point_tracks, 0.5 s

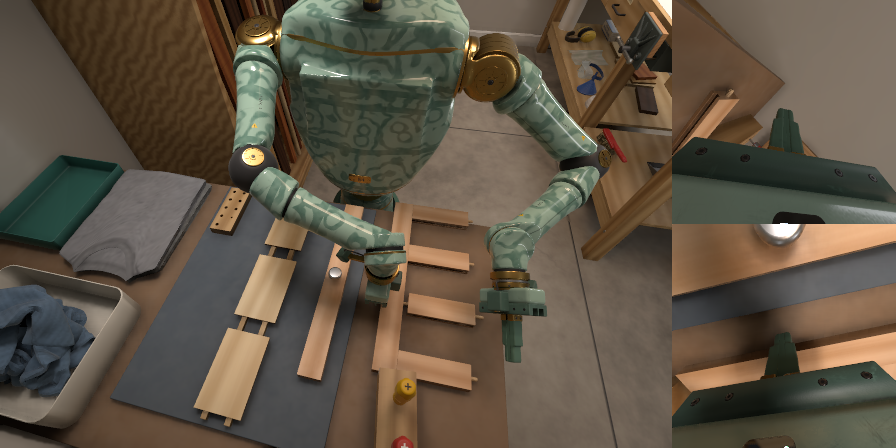R 96 171 808, 3 59 80, 22 -79 58, 0. L 327 243 633, -7 97 -23, 41 -18 -89, 0. Base. Camera 1569, -3 -60 -80
0: (379.8, 271.2, 0.711)
1: (375.2, 299.5, 0.802)
2: (376.4, 291.8, 0.813)
10: (509.1, 288.4, 0.661)
11: (516.9, 355.1, 0.624)
12: (507.4, 353.4, 0.641)
base: (0.000, 0.000, 0.000)

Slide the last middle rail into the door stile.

0: (379.8, 271.2, 0.711)
1: (375.2, 299.6, 0.802)
2: (376.4, 291.8, 0.813)
10: (511.6, 277.2, 0.679)
11: (501.2, 330.4, 0.712)
12: (496.7, 324.3, 0.731)
